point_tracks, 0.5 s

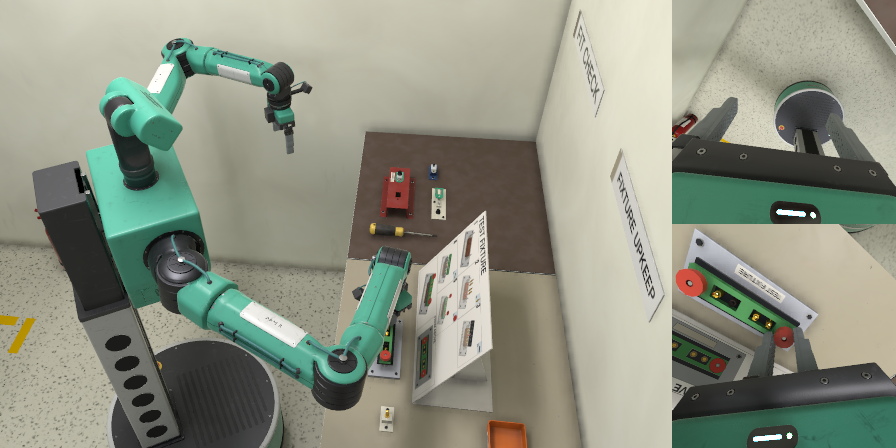R 136 239 1688, 0 71 71, -60 -56 57, 23. L -158 -257 1953, 1 70 71, 39 65 -65, 110. Base. Camera 1437, -2 -70 -71
0: (390.0, 285.7, 1.604)
1: (392.8, 320.8, 1.676)
2: (382.0, 310.1, 1.701)
10: (279.1, 103.7, 1.868)
11: (289.6, 149.6, 1.911)
12: (275.0, 125.1, 1.995)
base: (0.000, 0.000, 0.000)

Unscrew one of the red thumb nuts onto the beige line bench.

0: (390.1, 285.5, 1.604)
1: (393.6, 313.4, 1.693)
2: (381.6, 316.5, 1.686)
10: (279.2, 103.7, 1.868)
11: (289.7, 149.6, 1.911)
12: (275.0, 125.1, 1.996)
